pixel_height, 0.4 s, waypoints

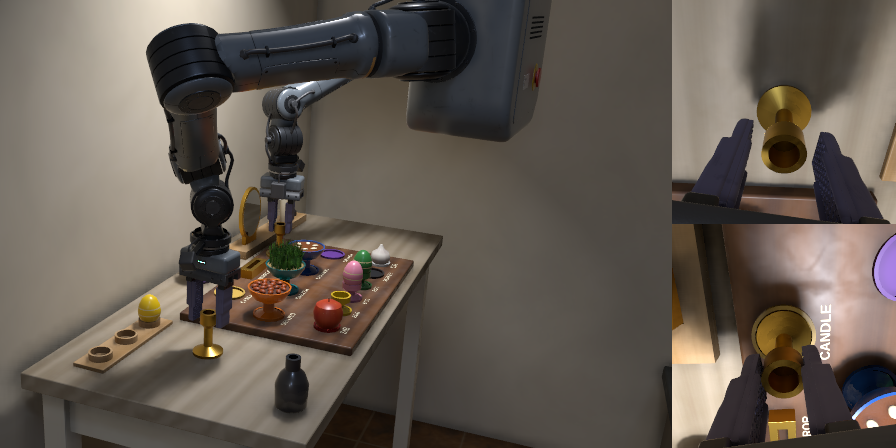R -94 544 1707, 0 100 0, 98 0 -18, 29. L -185 563 1224, 0 100 0, -90 0 43, 47. Base. Camera 634, 2 30 95, 100 -7 0

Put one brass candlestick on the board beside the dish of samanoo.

R280226089500500500514 L208314071500500500495 B500500500
